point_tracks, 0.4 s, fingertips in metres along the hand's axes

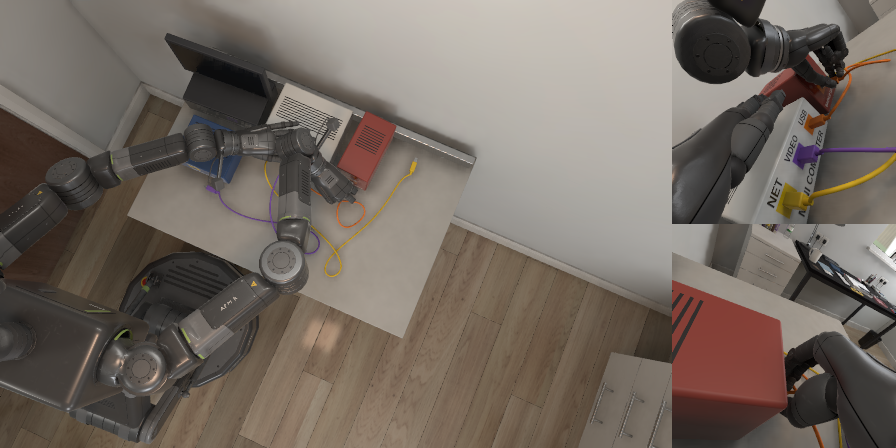R 26 -91 1344, 20 16 97, 68 69 -26, 8, tips 13 36 124, 25 60 126, 6 59 125, -10 43 55, -22 42 51. L -148 -190 1338, 41 1 91, -91 13 40, 29, tips 55 -104 75, 26 -143 97, 4 -153 102, -18 -145 97, -40 -123 85. Base. Camera 1363, 0 -15 -99
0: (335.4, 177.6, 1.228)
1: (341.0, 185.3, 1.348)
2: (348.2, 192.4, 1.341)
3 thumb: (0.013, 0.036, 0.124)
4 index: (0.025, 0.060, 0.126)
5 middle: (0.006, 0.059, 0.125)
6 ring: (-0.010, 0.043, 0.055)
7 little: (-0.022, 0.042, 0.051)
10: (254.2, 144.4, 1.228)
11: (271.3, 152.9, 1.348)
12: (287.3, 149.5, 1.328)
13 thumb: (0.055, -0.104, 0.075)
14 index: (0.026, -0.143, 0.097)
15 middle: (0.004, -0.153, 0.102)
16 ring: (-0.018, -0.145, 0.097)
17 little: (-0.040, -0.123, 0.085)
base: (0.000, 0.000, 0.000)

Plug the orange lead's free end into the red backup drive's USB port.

0: (336.3, 176.7, 1.230)
1: (342.9, 185.3, 1.348)
2: (348.0, 190.3, 1.343)
3 thumb: (0.018, 0.066, 0.110)
4 index: (0.020, 0.042, 0.119)
5 middle: (0.006, 0.043, 0.117)
6 ring: (-0.010, 0.042, 0.056)
7 little: (-0.021, 0.041, 0.052)
10: (254.3, 144.4, 1.229)
11: (271.3, 152.9, 1.348)
12: (287.4, 149.4, 1.328)
13 thumb: (0.055, -0.103, 0.075)
15 middle: (0.004, -0.154, 0.102)
16 ring: (-0.018, -0.145, 0.098)
